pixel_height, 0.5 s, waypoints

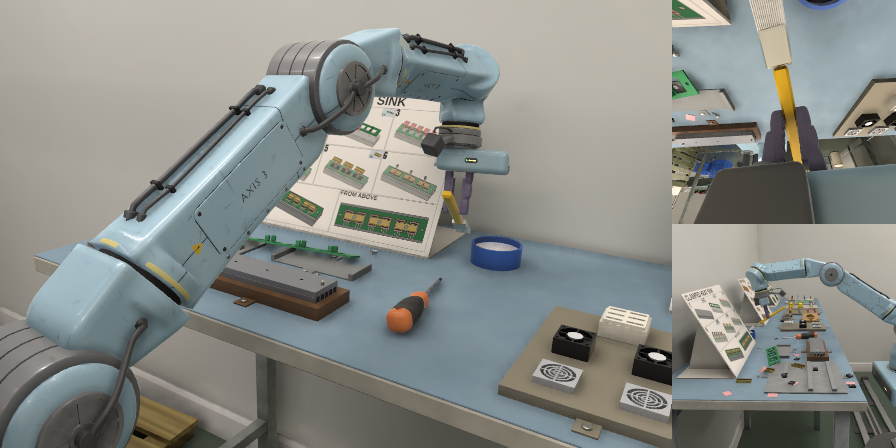R 182 223 868, -8 98 -20, 93 -1 -38, 13. Base. Camera 335, 0 28 96, 100 -2 0

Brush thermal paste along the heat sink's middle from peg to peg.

R370198127478439502494 B500500500
